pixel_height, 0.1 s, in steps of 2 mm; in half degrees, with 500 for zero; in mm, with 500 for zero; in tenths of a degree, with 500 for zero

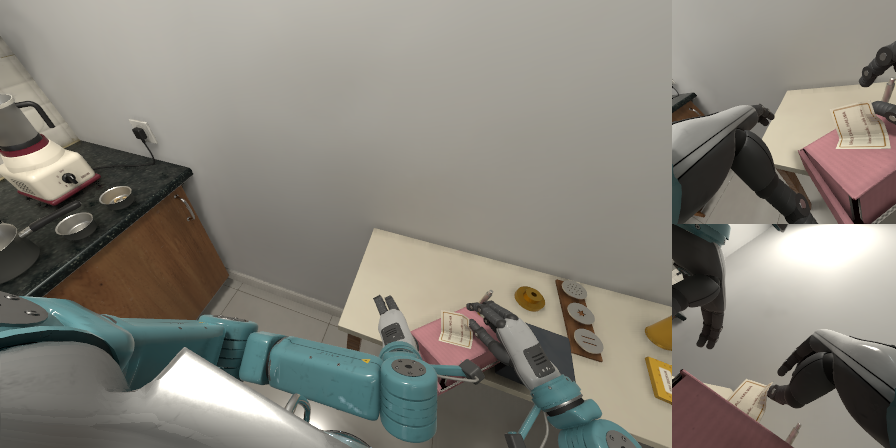R 264 493 222, -26 59 77, -19 -81 55, 10, tips 15 28 125, 15 63 125, 7 43 74. L 141 548 197, 37 92 12, 31 0 -95, 96, tips 15 36 106, 21 -130 107, 4 -130 108. Base. Camera 1468, 0 73 69, 100 0 0

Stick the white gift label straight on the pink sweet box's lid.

R473315487500500500499t500500500i501500500m499500500 L414349452500500501500t500500500i500500500m499500500 B500500500
